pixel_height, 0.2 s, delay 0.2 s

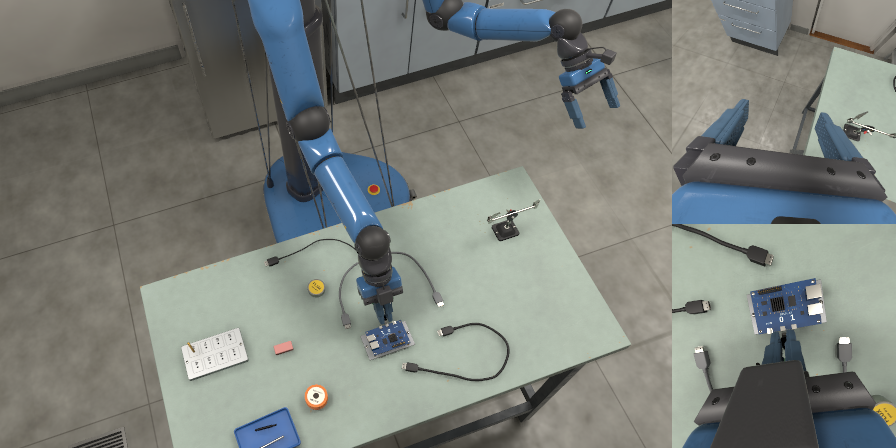R 77 1428 566, 14 91 -40, -95 0 -33, 9. L 593 1205 990, 43 68 -59, -85 9 -52, 94. Base. Camera 1463, -2 87 50, 100 3 0

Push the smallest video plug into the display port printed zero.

R384316036500500500491 L595112259 B500500500
